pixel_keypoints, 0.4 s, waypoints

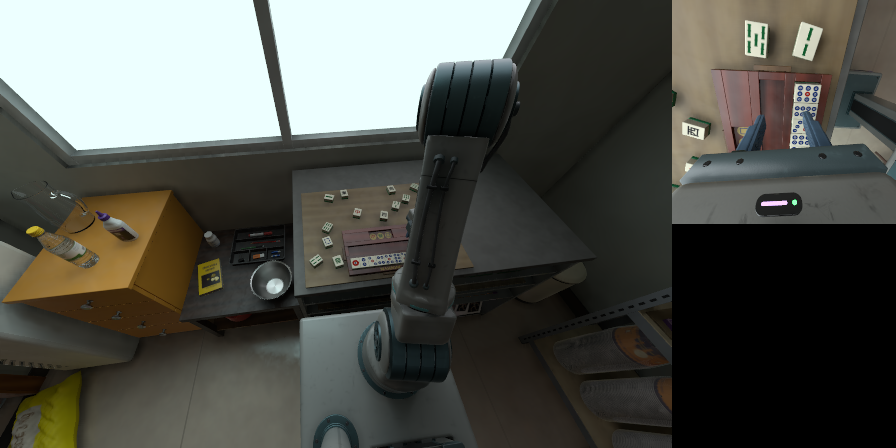R 271 63 785, -1 61 79, 26 77 -59, 53. Base. Camera 734, 0 -61 -79

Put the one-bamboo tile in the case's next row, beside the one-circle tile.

R541454595528479578544498589 B500500500
